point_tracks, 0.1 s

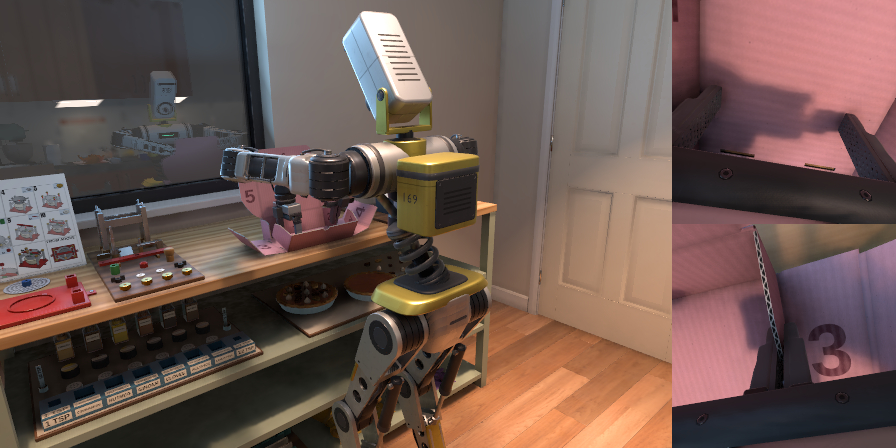R -7 -16 1611, -16 83 53, 82 -19 54, 3. L -153 45 1506, 8 95 29, 56 20 -80, 108. Base. Camera 453, -4 -96 -27
0: (338.4, 189.4, 1.548)
1: (330.3, 219.2, 1.605)
2: (335.5, 218.0, 1.617)
10: (285.2, 201.7, 1.471)
11: (298.9, 240.7, 1.454)
12: (280.4, 232.2, 1.557)
base: (0.000, 0.000, 0.000)

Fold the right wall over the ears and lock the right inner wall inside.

0: (337.9, 190.9, 1.552)
1: (329.8, 220.8, 1.608)
2: (335.4, 219.6, 1.621)
10: (284.9, 195.9, 1.462)
11: (298.3, 235.0, 1.445)
12: (280.0, 227.4, 1.546)
